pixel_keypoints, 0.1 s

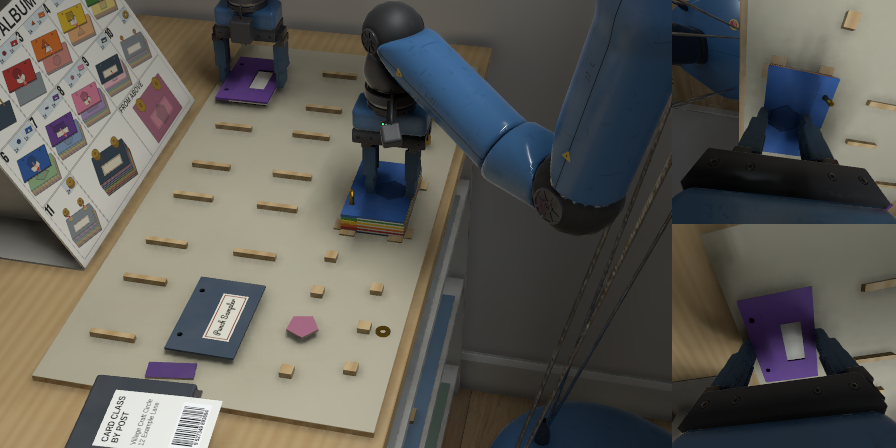R -131 -236 1767, 2 79 61, 97 13 -20, 83. L 74 -55 1492, 2 79 61, -97 -13 20, 44. Base. Camera 918, -2 -79 -61

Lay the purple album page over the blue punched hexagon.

R412170499389269498445278499 L555319499 B500500500
